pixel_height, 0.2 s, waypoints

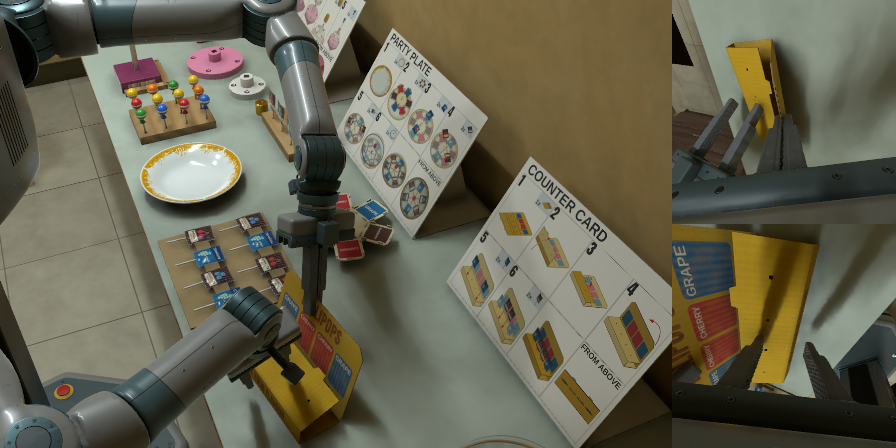R -128 1034 837, -1 92 40, -82 22 -52, 61. L -48 970 916, -6 89 -44, 80 31 51, 1. Base. Camera 1091, -1 65 76, 100 1 0

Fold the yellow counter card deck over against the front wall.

R268371045500501499499 L311310112501500498499 B500500500
